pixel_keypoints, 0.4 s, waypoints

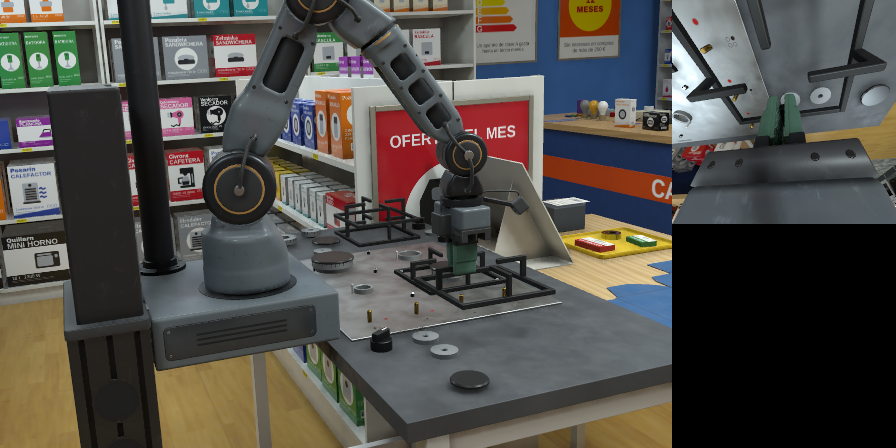R 209 68 1236, 4 98 21, 34 19 -92, 7. Base. Camera 470, -5 -97 -22

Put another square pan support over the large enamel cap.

R560433607560527602565530609
